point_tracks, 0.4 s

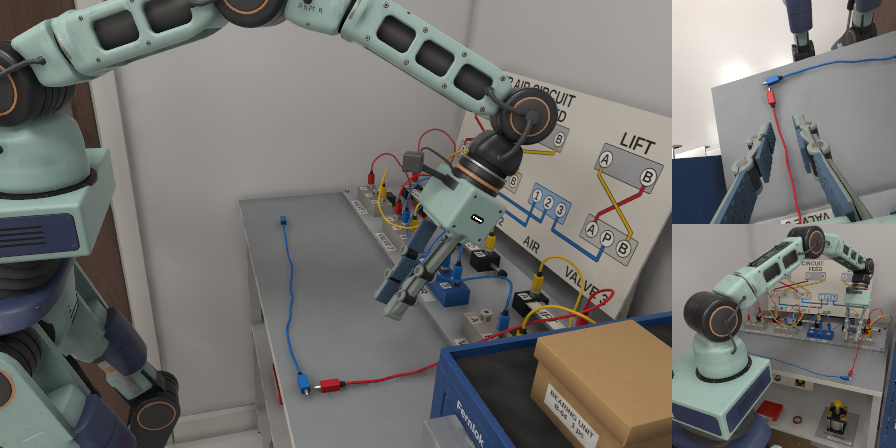R 78 98 682, -52 81 26, -22 -42 88, 26. Base. Camera 504, 2 -90 -43
0: (444.2, 222.9, 0.651)
1: (398.6, 305.2, 0.662)
2: (387.5, 286.4, 0.703)
base: (0.000, 0.000, 0.000)

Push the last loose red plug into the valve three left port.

0: (424.2, 276.7, 0.656)
1: (362.4, 348.4, 0.655)
2: (353.7, 327.0, 0.695)
